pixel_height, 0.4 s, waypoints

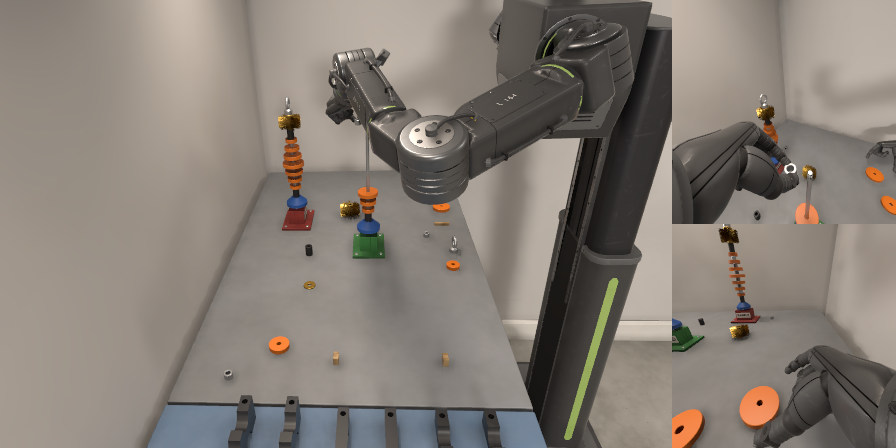R 258 615 1367, -21 74 -64, -95 0 32, 51, tips 13 -4 105, 13 83 105, 6 37 62, -9 33 55, -18 32 50. L 32 317 1022, 40 82 42, 73 0 -69, 3, tips 13 -29 104, 13 -51 105, 6 -38 52, -9 -36 47, -18 -35 42. Base. Camera 663, -2 49 87, 100 4 0

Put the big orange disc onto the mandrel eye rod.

R425185026500500500495t500504500i500495501m500500500r500501500l500501499 L364117342500500500497t502488496i502511496m500500500r500501500l500500500 B500500500
